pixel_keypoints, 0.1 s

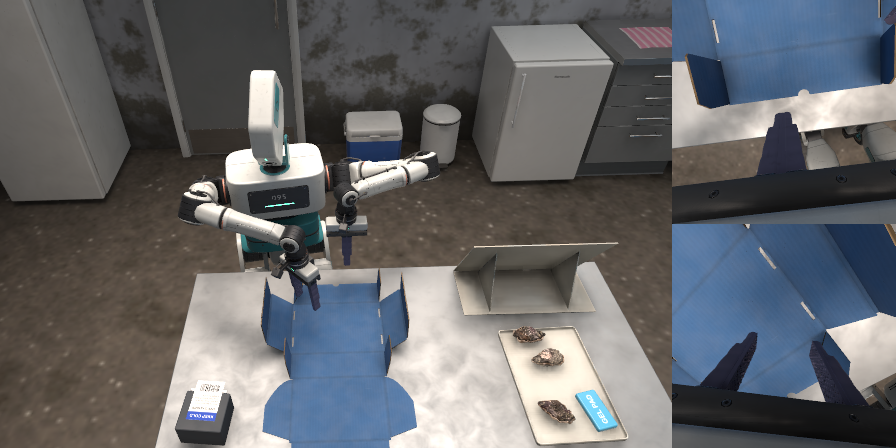R -89 234 1635, 13 74 66, -68 -42 60, 73. L 36 122 1737, 2 81 58, -100 3 -1, 0. Base. Camera 1333, -2 -75 -66

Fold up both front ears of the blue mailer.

R462589486478645478464609494 L493509509491551509497551509 B500500500
